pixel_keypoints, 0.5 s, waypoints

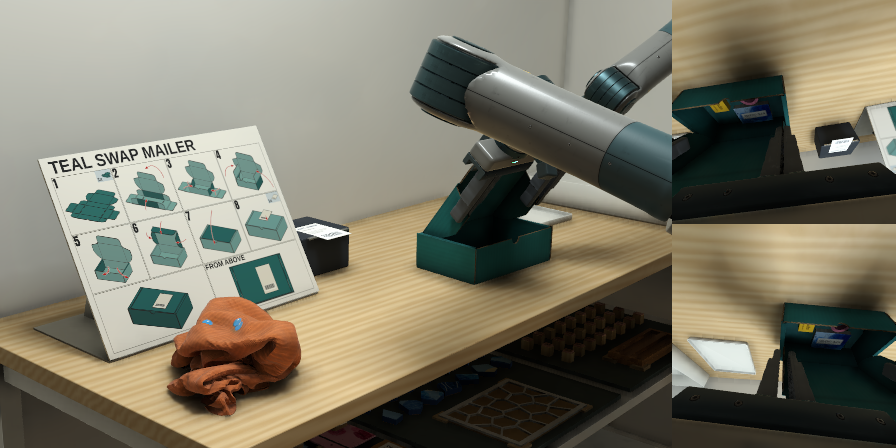R 363 -49 1912, -39 66 64, -77 14 -62, 14. L 216 -19 1786, -41 66 64, -73 18 -66, 2. Base. Camera 554, 1 -97 -26

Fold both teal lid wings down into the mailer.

R746372483715437485703441485 L663423497623490500629488498 B500500500
